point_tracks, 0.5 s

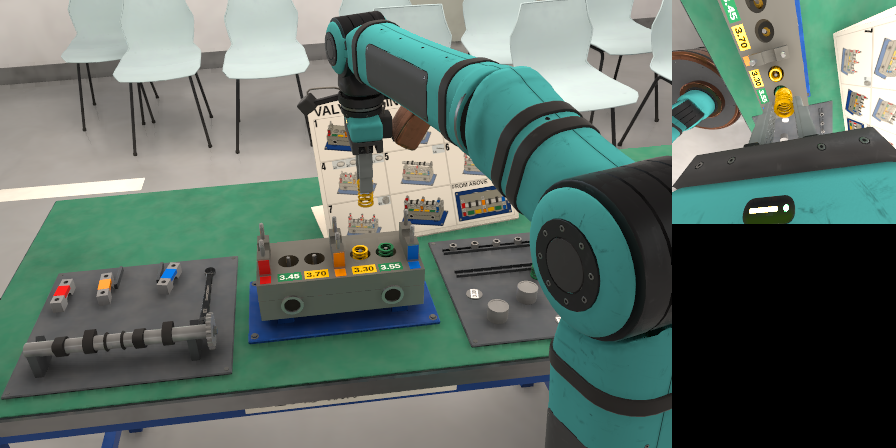R 47 -72 1013, 6 84 53, -10 -53 84, 26. Camera 1500, -5 -85 -53
0: (360.9, 110.3, 0.950)
1: (365.7, 185.7, 0.994)
2: (361.8, 172.7, 1.033)

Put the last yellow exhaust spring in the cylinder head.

0: (304.7, 156.0, 0.965)
1: (310.8, 224.2, 1.020)
2: (310.0, 218.0, 1.037)
